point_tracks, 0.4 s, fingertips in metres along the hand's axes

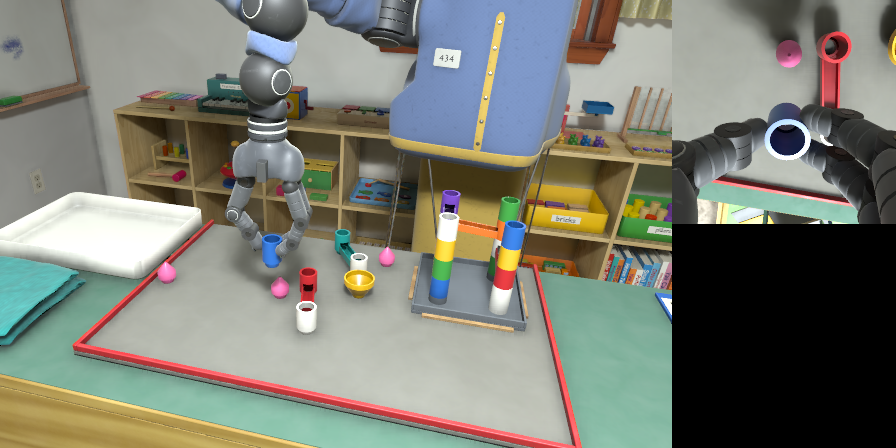R -110 27 814, -4 90 43, 99 7 -7, 22, tips 0 -23 176, 15 21 177, -15 22 178. Base. Camera 548, 3 -90 -44
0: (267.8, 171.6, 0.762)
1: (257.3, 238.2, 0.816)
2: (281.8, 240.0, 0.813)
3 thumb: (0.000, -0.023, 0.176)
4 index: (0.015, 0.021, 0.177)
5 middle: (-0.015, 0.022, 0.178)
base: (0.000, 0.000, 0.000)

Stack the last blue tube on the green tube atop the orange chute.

0: (328.4, 149.3, 0.773)
1: (319.7, 216.7, 0.827)
2: (335.5, 217.6, 0.824)
3 thumb: (0.000, 0.002, 0.166)
4 index: (0.015, 0.003, 0.171)
5 middle: (-0.015, 0.002, 0.171)
